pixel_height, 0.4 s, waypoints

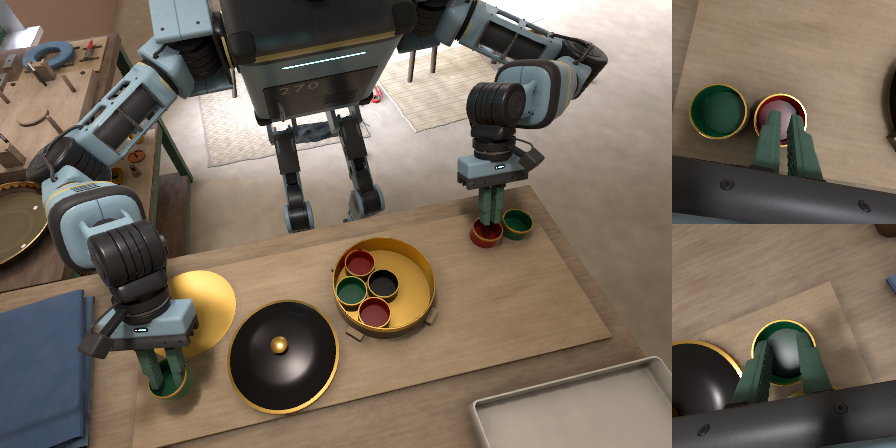R -279 578 134, 3 85 -53, -100 0 -5, 25. L 261 599 422, 9 87 -48, -98 -1 -20, 9. Camera 671, -4 82 57, 100 5 0

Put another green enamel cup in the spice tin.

R230351108501481500504 L489216070500500500501
